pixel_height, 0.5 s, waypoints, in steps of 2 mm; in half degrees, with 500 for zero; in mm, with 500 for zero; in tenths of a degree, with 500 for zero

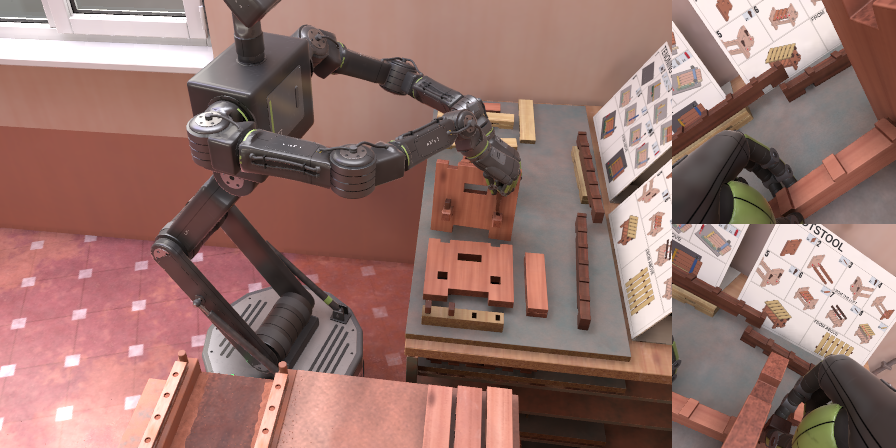R 342 1024 1294, 4 99 11, 96 -1 -27, 2, tips 16 36 124, 16 59 125, 6 45 64, -10 42 57, -22 41 52. L 382 1123 1437, -3 99 -16, -97 1 24, 17, tips 15 -30 124, 24 -62 125, 6 -62 125, -10 -40 64, -21 -39 57. Base. Camera 1972, -3 65 76, 100 4 0

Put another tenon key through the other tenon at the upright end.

R498190474500500500498t501506497i501493498m500500500r501499501l500500500 L501186426501504501485t502480494i498511497m500509496r500500495l501499497 B500500500
